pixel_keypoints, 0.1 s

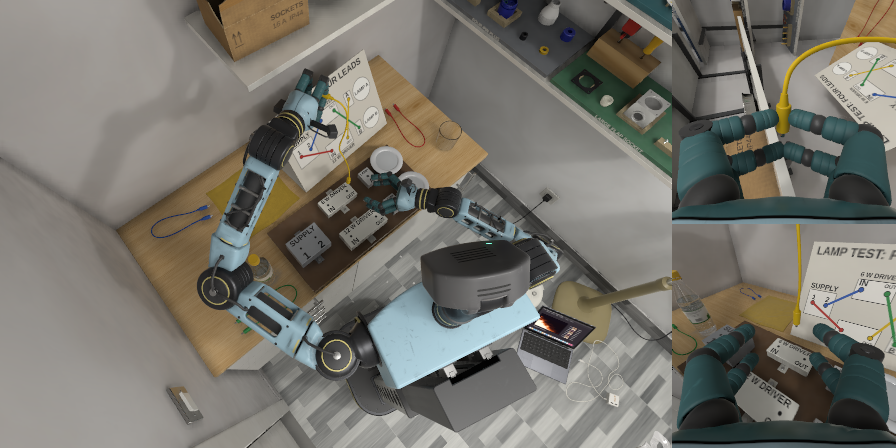R 111 -97 1164, -91 -17 37, 30 -89 34, 60, tips 19 -38 131, 19 38 131, -19 38 131, -19 -38 131. L -36 -299 857, 38 -71 60, -20 56 80, 7, tips 19 11 109, 19 -12 108, -19 -6 107, -19 6 107. Base. Camera 1260, 0 -35 -94

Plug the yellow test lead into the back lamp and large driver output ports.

R575459500532470499539432501t500496500i500503500m500488500r500512500 L459341500482303497484291503t500496497i500508494m500505497r500495497 B500500500
